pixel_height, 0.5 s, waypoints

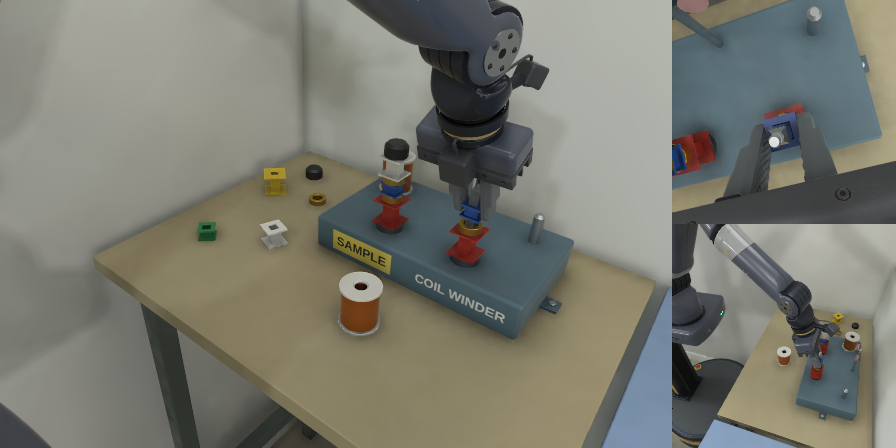R 172 315 536, 24 92 30, 78 0 -63, 24. Camera 451, 1 54 84, 100 -2 0

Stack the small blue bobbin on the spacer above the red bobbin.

R472211125500500500496
